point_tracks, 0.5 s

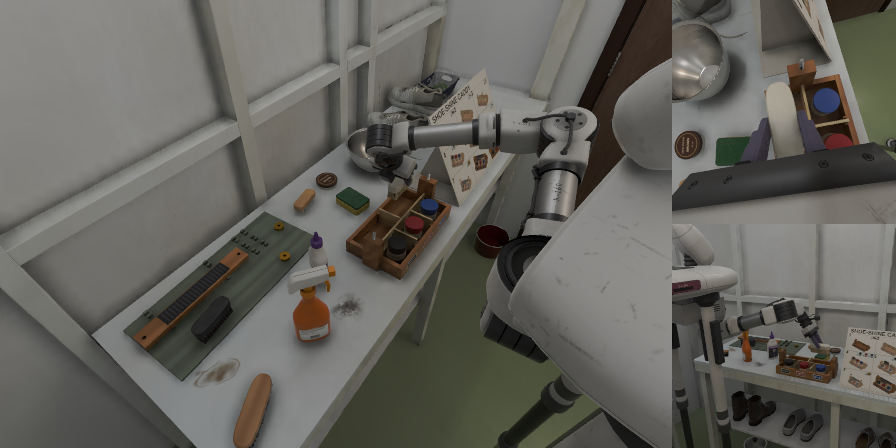R 182 -130 1040, 36 26 89, 80 40 -44, 37. Base. Camera 795, -3 -71 -70
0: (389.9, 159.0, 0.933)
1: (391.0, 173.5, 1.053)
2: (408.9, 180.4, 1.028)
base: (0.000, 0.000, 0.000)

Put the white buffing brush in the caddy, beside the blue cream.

0: (393.0, 167.5, 0.962)
1: (395.4, 181.3, 1.079)
2: (409.7, 187.1, 1.058)
